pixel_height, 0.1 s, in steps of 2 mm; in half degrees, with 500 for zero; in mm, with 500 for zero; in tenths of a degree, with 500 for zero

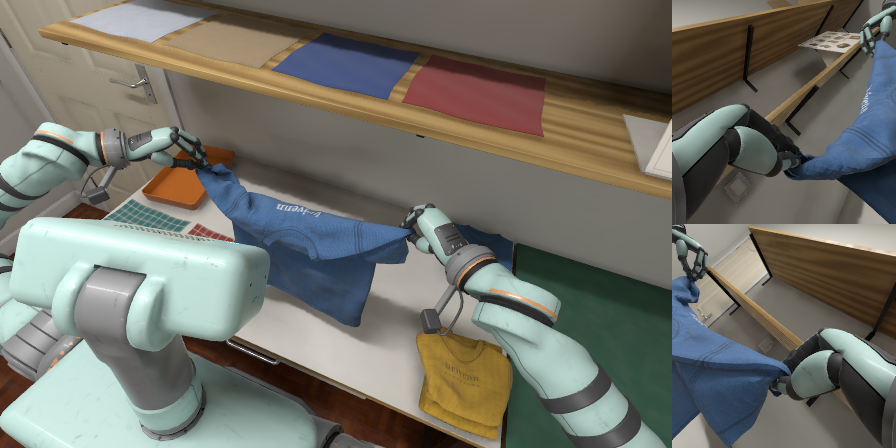R 129 393 356, -27 71 65, -27 -70 66, 0, tips 12 34 104, 18 38 104, 3 40 106. L -225 393 500, 65 71 27, -65 70 -28, 0, tips 12 -32 105, 18 -42 105, 3 -41 105. Base. Camera 1641, 4 74 67, 100 -5 0

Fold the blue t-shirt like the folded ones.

R402235614500500500501t507539475i496476484m502485490 L203171613500500500500t506460474i496527483m501513492 B500500500
